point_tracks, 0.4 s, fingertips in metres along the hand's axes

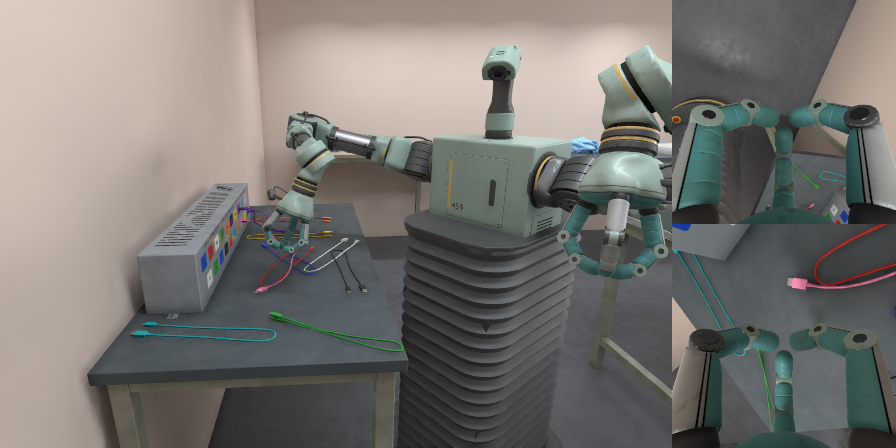R -136 64 1028, -36 93 10, 83 28 48, 13, tips 0 -14 133, 13 7 132, -12 7 133. L 327 63 508, -19 98 -2, -51 -12 -85, 12, tips 0 14 132, 12 -7 132, -12 -7 133. Base. Camera 487, -2 -95 -30
0: (297.1, 203.4, 1.016)
1: (273.8, 247.1, 1.020)
2: (285.8, 250.4, 1.036)
3 thumb: (0.000, -0.014, 0.133)
4 index: (0.013, 0.007, 0.132)
5 middle: (-0.012, 0.007, 0.133)
10: (621.0, 178.7, 0.511)
11: (604.0, 274.9, 0.495)
12: (602.8, 275.3, 0.522)
13 thumb: (0.000, 0.014, 0.132)
14 index: (0.012, -0.007, 0.132)
15 middle: (-0.012, -0.007, 0.133)
base: (0.000, 0.000, 0.000)

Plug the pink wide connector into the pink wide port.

0: (287.6, 224.1, 1.086)
1: (265.6, 265.9, 1.064)
2: (275.1, 268.9, 1.087)
3 thumb: (0.000, -0.015, 0.133)
4 index: (0.012, 0.007, 0.133)
5 middle: (-0.013, 0.007, 0.133)
10: (620.5, 178.5, 0.511)
11: (603.6, 274.7, 0.495)
12: (602.4, 275.0, 0.523)
13 thumb: (0.000, 0.014, 0.133)
14 index: (0.012, -0.007, 0.133)
